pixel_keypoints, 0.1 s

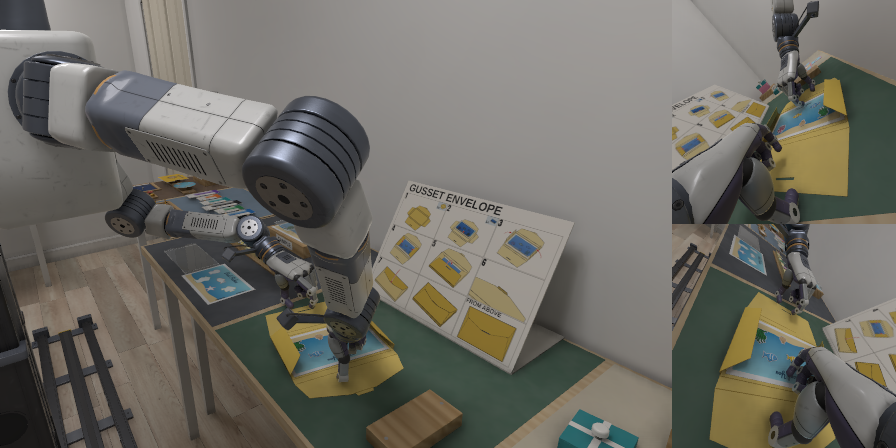R 6 270 852, 2 93 38, -7 -37 92, 36, tips 15 11 113, 15 82 114, 6 44 75, -9 40 66, -21 39 60. L -80 195 1041, 29 95 12, -73 14 67, 38, tips 15 -10 113, 15 -83 114, 6 -44 74, -10 -40 66, -21 -39 60. Base. Camera 547, -2 -94 -34

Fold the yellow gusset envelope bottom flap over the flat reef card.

R501637506503734499501702506t501501501i500509502m500500500r500500500l500500500 L450551497457624499476624494t501500500i500500500m500500500r500500500l500500501 B500500500
